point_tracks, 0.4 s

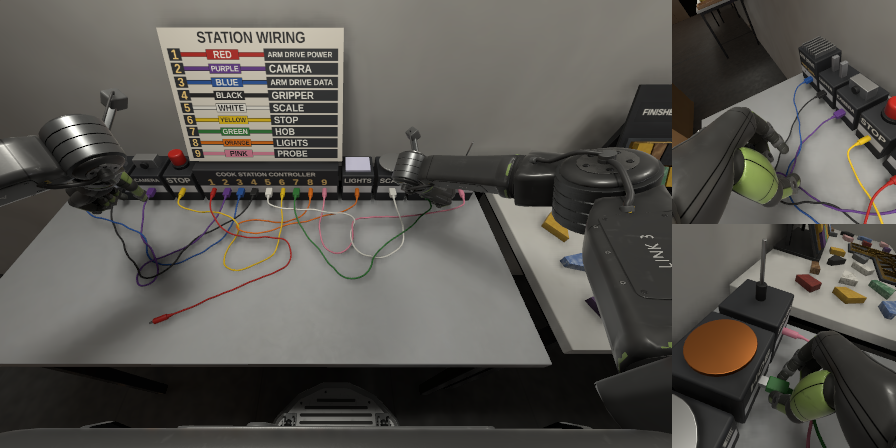R 262 -83 750, 0 23 97, 100 0 0, 5, tips 16 33 124, 15 62 126, 7 45 62, -10 43 56, -22 42 51. L -413 -56 535, 4 31 95, 100 5 -6, 15, tips 14 -25 124, 15 -68 126, 6 -43 74, -10 -40 66, -21 -40 59. Base. Head 0 51. Camera 1413, 0 -62 -78
0: (444.7, 176.5, 0.633)
1: (423.4, 193.6, 0.750)
2: (432.2, 193.6, 0.750)
3: (0.016, 0.033, 0.124)
4: (0.015, 0.062, 0.126)
5: (0.007, 0.045, 0.062)
6: (-0.010, 0.043, 0.056)
7: (-0.022, 0.042, 0.051)
10: (70.9, 164.0, 0.421)
11: (138.1, 195.3, 0.534)
12: (121.5, 194.6, 0.536)
13: (0.014, -0.025, 0.124)
14: (0.015, -0.068, 0.126)
15: (0.006, -0.043, 0.074)
16: (-0.010, -0.040, 0.066)
17: (-0.021, -0.040, 0.059)
base: (0.000, 0.000, 0.000)
head: (0.002, 0.897)

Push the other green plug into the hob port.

0: (443.9, 175.8, 0.634)
1: (423.8, 192.9, 0.751)
2: (430.9, 193.0, 0.751)
3: (0.018, 0.050, 0.118)
4: (0.018, 0.045, 0.120)
5: (0.007, 0.045, 0.063)
6: (-0.010, 0.044, 0.055)
10: (70.9, 164.0, 0.421)
11: (138.2, 195.3, 0.534)
12: (121.4, 194.6, 0.536)
